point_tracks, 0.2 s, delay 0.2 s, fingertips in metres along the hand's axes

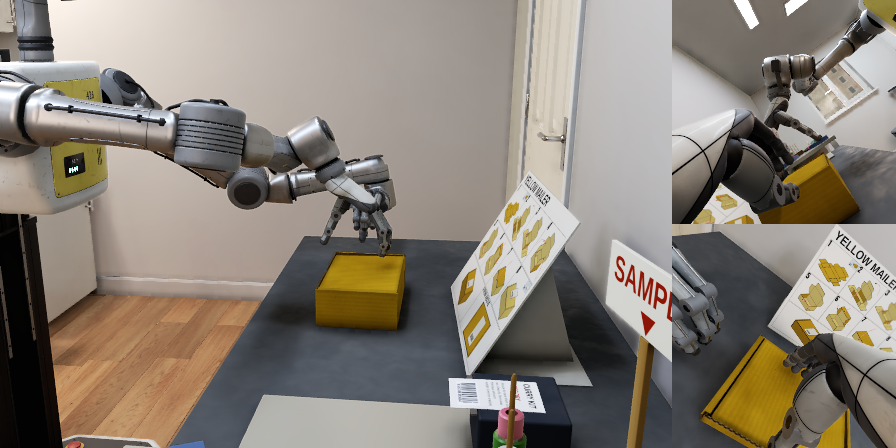R 37 40 1390, -13 95 28, 98 17 -14, 104, tips 9 -10 133, 25 113 135, 7 114 136, -11 113 132. L 59 15 1526, -14 77 -62, 11 63 77, 23, tips 15 -31 135, 25 -71 136, 7 -71 135, -11 -71 131. Base. Camera 1275, -1 -97 -26
0: (360.5, 186.4, 1.356)
1: (323.8, 237.0, 1.398)
2: (382.0, 247.2, 1.381)
3 thumb: (0.009, -0.010, 0.133)
4 index: (0.025, 0.113, 0.135)
5 middle: (0.007, 0.114, 0.136)
6 ring: (-0.011, 0.113, 0.132)
10: (366.6, 190.7, 1.600)
11: (361.4, 235.5, 1.543)
12: (359.9, 223.7, 1.509)
13 thumb: (0.015, -0.031, 0.135)
14 index: (0.025, -0.071, 0.136)
15 middle: (0.007, -0.071, 0.135)
16 ring: (-0.011, -0.071, 0.131)
base: (0.000, 0.000, 0.000)

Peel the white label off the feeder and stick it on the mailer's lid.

0: (338.0, 174.4, 1.305)
1: (311.8, 234.0, 1.346)
2: (372.6, 232.9, 1.322)
3 thumb: (0.008, -0.010, 0.133)
4 index: (0.025, 0.113, 0.134)
5 middle: (0.007, 0.113, 0.135)
10: (366.0, 190.4, 1.600)
11: (360.8, 235.1, 1.542)
12: (359.3, 223.4, 1.509)
13 thumb: (0.015, -0.031, 0.134)
15 middle: (0.007, -0.070, 0.135)
16 ring: (-0.011, -0.072, 0.131)
